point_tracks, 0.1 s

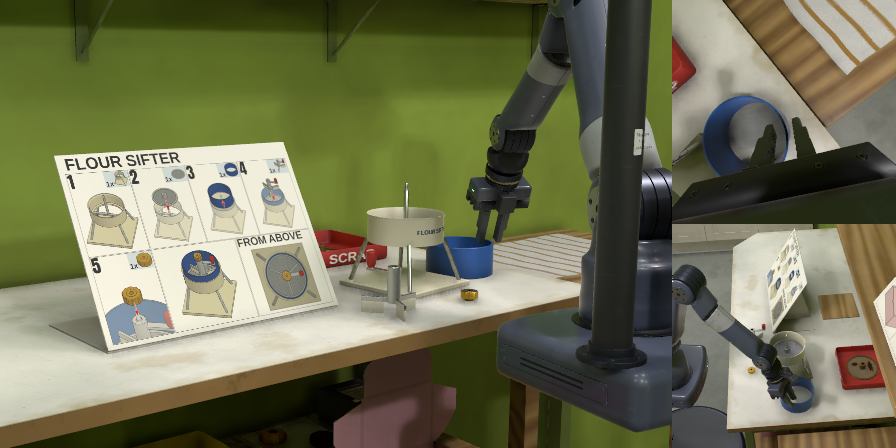R 298 22 1933, -11 84 53, 96 -5 28, 26. Base. Camera 408, 1 -99 -16
0: (500.5, 181.1, 1.869)
1: (477.6, 235.0, 1.926)
2: (499.1, 233.7, 1.939)
base: (0.000, 0.000, 0.000)

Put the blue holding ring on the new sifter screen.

0: (500.1, 186.2, 1.871)
1: (477.2, 239.9, 1.928)
2: (498.7, 238.6, 1.941)
